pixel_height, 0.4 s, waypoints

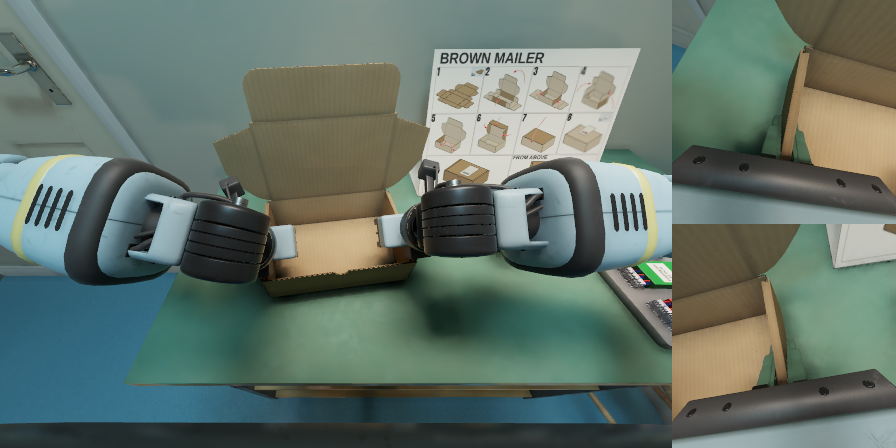R 114 358 284, -8 81 58, 99 0 14, 9. L -123 361 247, -8 84 54, 99 0 15, 9. Base. Head 0 50. Camera 390, 0 76 65, 100 0 0

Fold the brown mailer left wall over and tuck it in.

R391236014499500500498 L271247026501500500498 B500500500
